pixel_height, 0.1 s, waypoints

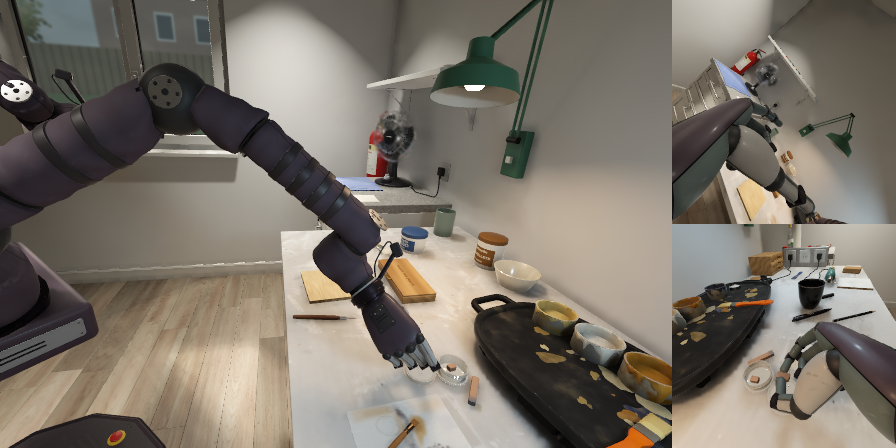R 187 412 436, 61 78 15, 24 0 -97, 0, tips 17 30 121, 17 52 123, 7 37 69, -9 35 60, -23 35 54. L -384 28 744, 96 -3 -28, -28 0 -96, 82, tips 15 25 137, 15 -109 141, 7 -35 80, -9 -32 70, -23 -31 63. Camera 458, 2 35 94, 100 -4 0

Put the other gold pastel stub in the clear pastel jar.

R431355046500500500501t500504499i501495497m500500498r500500499l500500499 L167113431500500500501t500500500i501500500m500500500r500500500l501500501
